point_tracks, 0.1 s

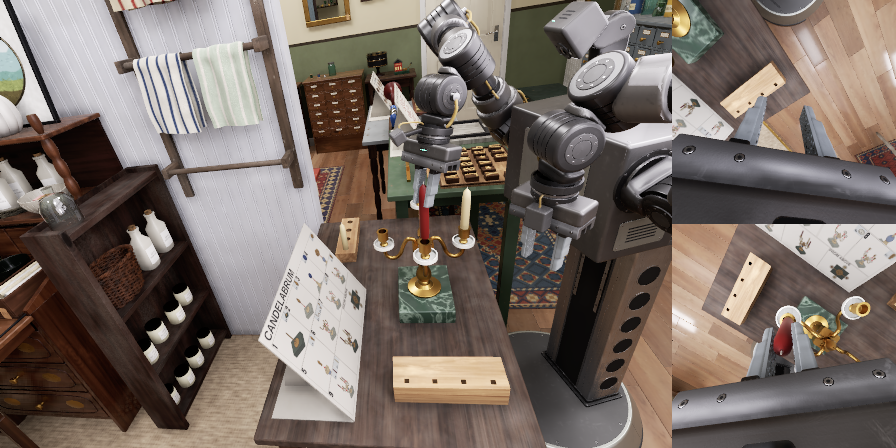R 184 -52 761, -5 91 40, -61 -35 71, 19. L 354 54 623, 15 83 54, 55 38 -74, 41. Base. Camera 780, -15 -85 -51
0: (431.5, 141.0, 0.712)
1: (429.8, 201.2, 0.747)
2: (415.2, 195.5, 0.775)
10: (552.4, 193.8, 0.558)
11: (558.4, 262.8, 0.600)
12: (524.0, 247.1, 0.645)
base: (0.000, 0.000, 0.000)

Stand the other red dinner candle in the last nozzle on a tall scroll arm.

0: (431.5, 144.0, 0.715)
1: (427.8, 203.0, 0.754)
2: (417.2, 198.8, 0.774)
10: (552.3, 193.8, 0.558)
11: (558.4, 262.8, 0.600)
12: (523.9, 247.1, 0.646)
